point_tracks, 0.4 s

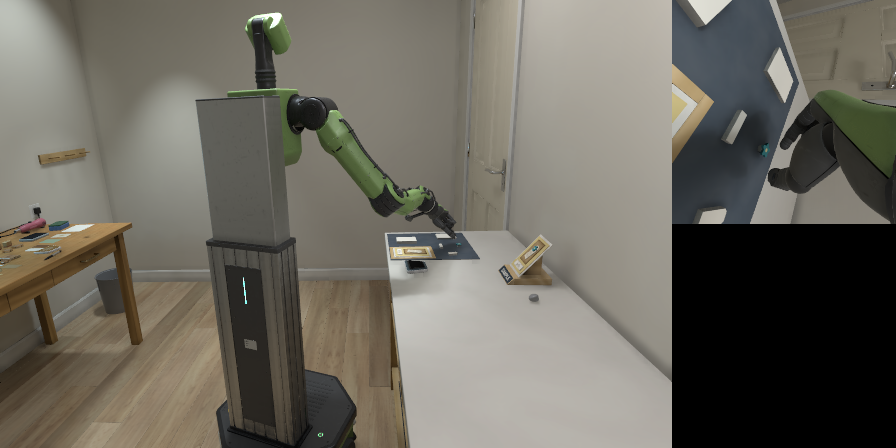R 456 41 1647, 64 76 -10, 34 -16 93, 16, tips 15 25 124, 15 69 126, 6 43 74, -10 40 66. Base. Camera 561, -4 -96 -27
0: (431.3, 210.3, 1.659)
1: (451.4, 234.5, 1.630)
2: (452.1, 232.8, 1.663)
3: (0.015, 0.025, 0.124)
4: (0.015, 0.069, 0.126)
5: (0.006, 0.043, 0.074)
6: (-0.010, 0.040, 0.066)
base: (0.000, 0.000, 0.000)

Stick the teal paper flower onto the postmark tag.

0: (437.8, 209.8, 1.666)
1: (458.1, 233.6, 1.640)
2: (458.8, 231.6, 1.672)
3: (0.015, 0.025, 0.125)
5: (0.006, 0.043, 0.075)
